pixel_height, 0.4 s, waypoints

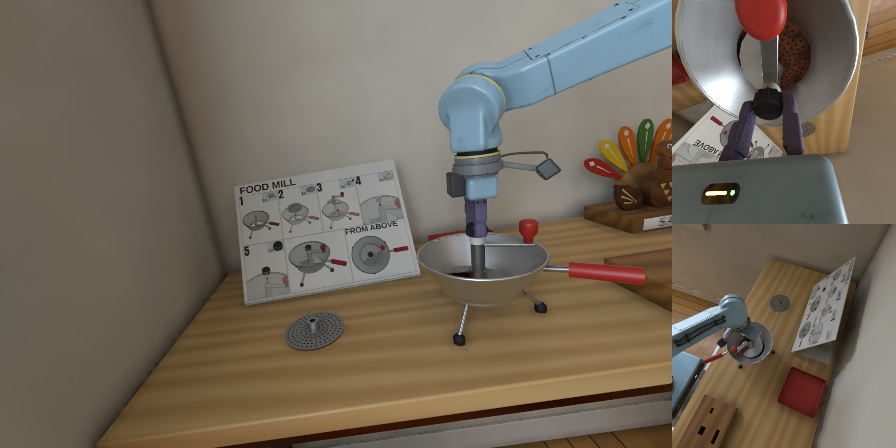R 204 174 469, -1 100 0, -11 0 -99, 32. Camera 338, -4 26 96, 99 17 0

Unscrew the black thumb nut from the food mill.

R485227162502404498488
